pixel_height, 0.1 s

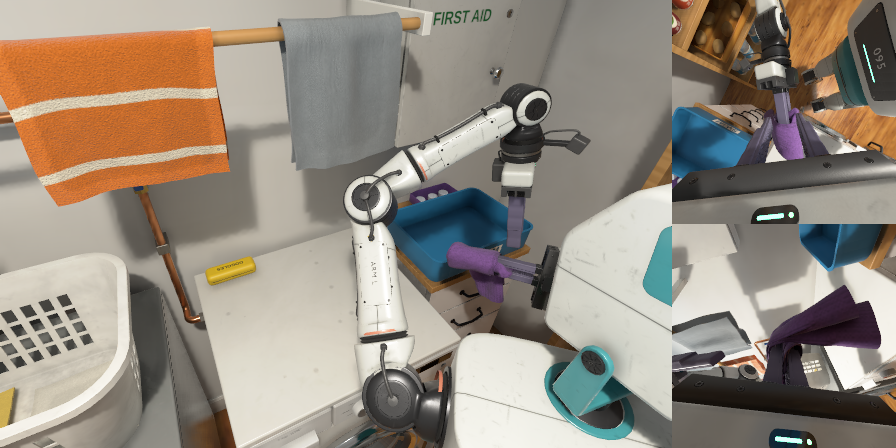R 326 544 586, -89 6 45, -12 92 -36, 6. L 366 450 565, 20 97 -10, -46 0 -89, 44. Base. Camera 808, 0 60 80, 100 -1 0

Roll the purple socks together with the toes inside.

R480259265535498483495 L514232358 B500500500
